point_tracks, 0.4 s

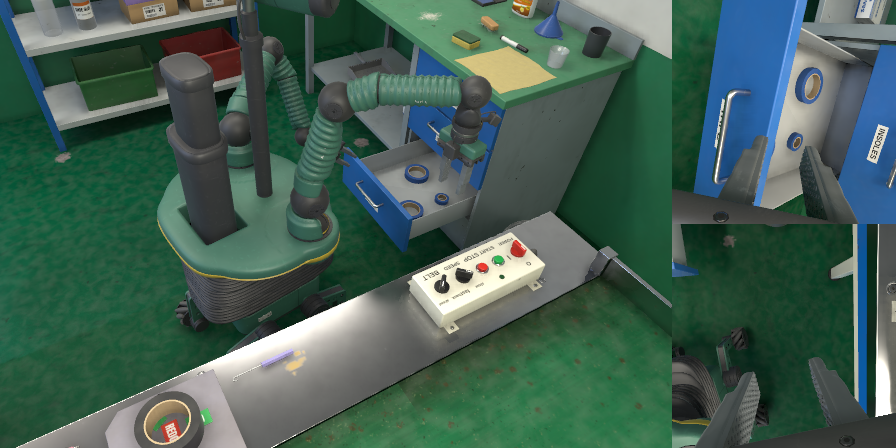R 296 -105 1324, -3 70 71, 61 58 -54, 49. L 54 -255 2054, 64 23 74, 61 -74 -30, 33. Base. Camera 1567, 3 -70 -72
0: (460.7, 143.7, 1.239)
1: (441.3, 174.6, 1.343)
2: (461.1, 189.1, 1.306)
10: (329.2, 148.4, 1.966)
11: (352.9, 153.3, 2.046)
12: (344.7, 163.6, 2.062)
base: (0.000, 0.000, 0.000)

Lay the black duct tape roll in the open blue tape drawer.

0: (460.1, 144.0, 1.237)
1: (440.7, 174.9, 1.342)
2: (460.5, 189.4, 1.305)
10: (329.1, 148.4, 1.964)
11: (352.9, 153.2, 2.045)
12: (344.7, 163.5, 2.061)
base: (-0.035, -0.016, -0.115)
